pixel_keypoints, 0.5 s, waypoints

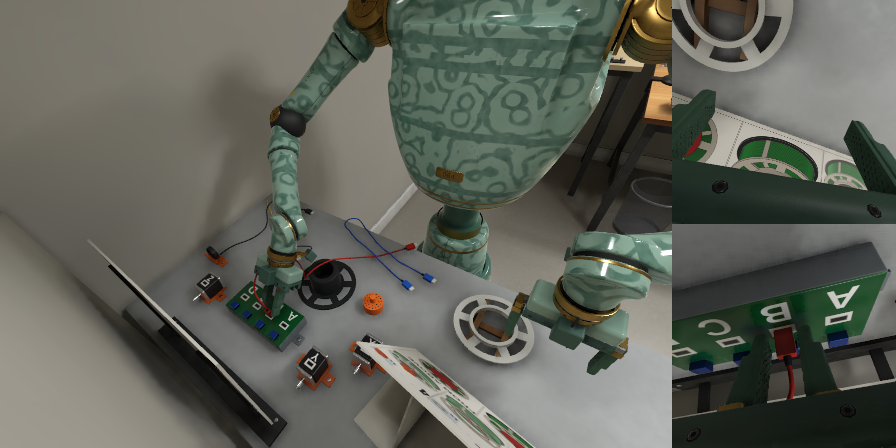R -157 201 763, -24 94 26, 79 34 -52, 24. L 353 200 523, 13 72 68, 79 34 -51, 110. Base. Camera 697, -13 -72 -68

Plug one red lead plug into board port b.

R446527482431591485443602482 L740620500 B500500500
